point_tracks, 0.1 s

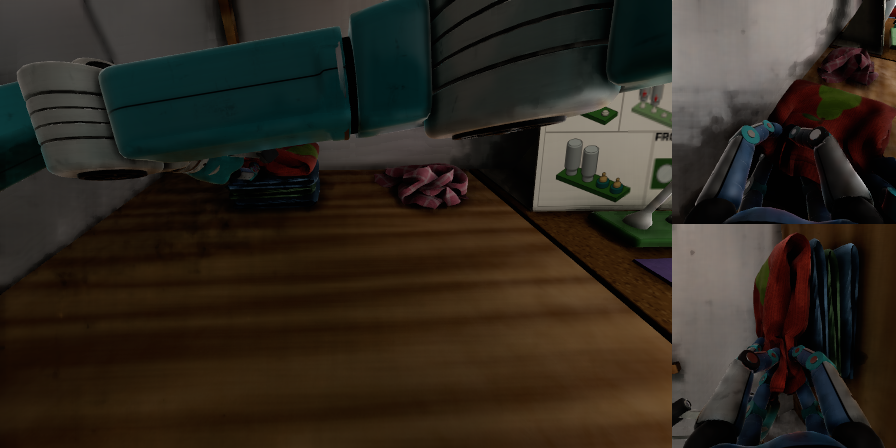R -152 -112 384, 15 -18 97, -75 63 23, 8, tips 0 -11 124, 11 0 125, 0 11 125, -11 0 125. L -162 -163 458, 76 9 65, 65 -24 -72, 8, tips 0 10 124, 12 0 124, 0 -11 125, -11 0 124. Base. Head -11 37. Camera 997, 0 -80 -61
0: (192.3, 147.1, 0.267)
1: (251.4, 152.1, 0.380)
2: (240.6, 163.4, 0.387)
3: (0.000, -0.011, 0.124)
4: (0.011, 0.000, 0.125)
5: (0.000, 0.011, 0.125)
6: (-0.011, 0.000, 0.125)
10: (185.9, 120.8, 0.380)
11: (258.4, 139.7, 0.448)
12: (253.1, 146.5, 0.468)
13: (0.000, 0.010, 0.124)
14: (0.012, 0.000, 0.124)
15: (0.000, -0.011, 0.125)
16: (-0.011, 0.000, 0.124)
base: (0.000, 0.000, 0.000)
head: (-0.200, 0.649)

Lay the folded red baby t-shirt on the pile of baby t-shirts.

0: (193.0, 146.2, 0.268)
1: (249.0, 153.9, 0.383)
2: (241.3, 161.9, 0.387)
3: (0.000, 0.006, 0.114)
4: (-0.015, 0.000, 0.109)
5: (0.000, -0.013, 0.110)
6: (0.014, 0.000, 0.109)
10: (186.5, 119.6, 0.382)
11: (257.8, 140.1, 0.452)
12: (253.9, 145.0, 0.467)
13: (0.000, -0.007, 0.114)
14: (-0.011, 0.000, 0.110)
15: (0.000, 0.015, 0.109)
16: (0.011, 0.000, 0.109)
